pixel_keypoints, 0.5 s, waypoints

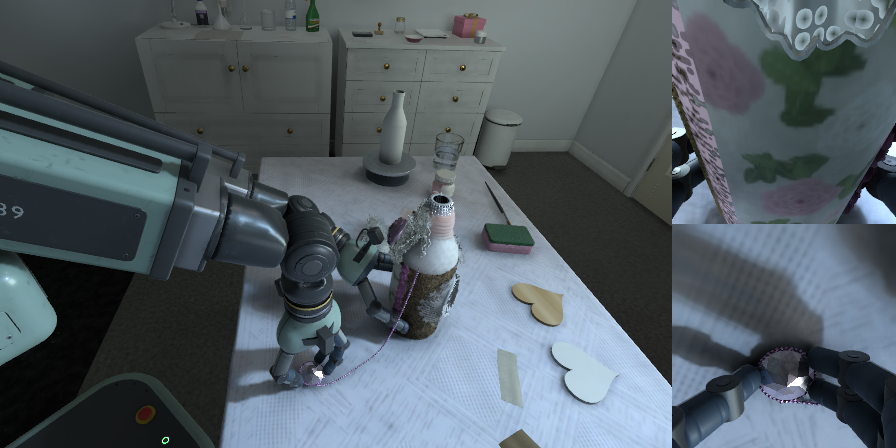R -38 218 550, -2 79 61, 80 -35 48, 29, tips 0 -24 146, 12 23 146, -12 23 147. L 127 133 632, 80 60 -8, -46 52 -72, 88, tips 0 54 146, 12 -51 146, -12 -51 147. Camera 1274, 4 -80 -60

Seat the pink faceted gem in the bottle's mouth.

R474634490465720498485701485t500504499i500498500m500497500 L517552501564642510581589493t500491501i500507500m500509500
